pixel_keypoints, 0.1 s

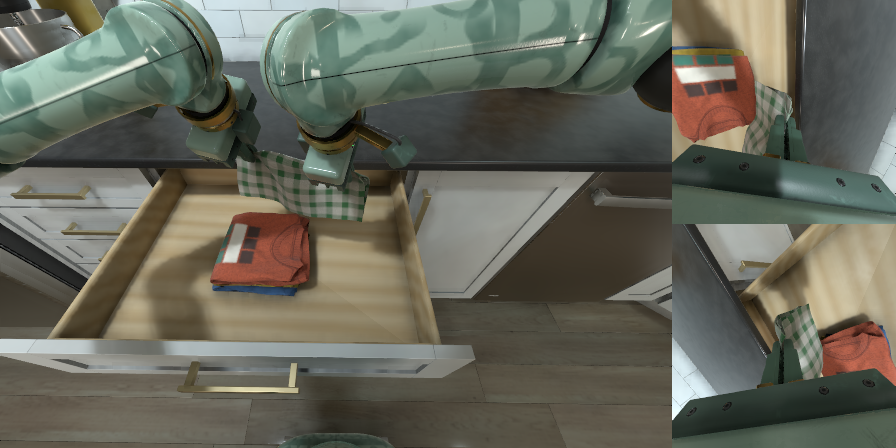R 17 -84 413, 17 21 96, -27 95 -16, 3. L -153 -125 447, 2 18 98, 27 -95 17, 3. Base. Head 0 50. Camera 505, 0 -64 -77

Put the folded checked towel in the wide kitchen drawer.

R501366471517426473512442473 L390326506425388501420401502 B500500500
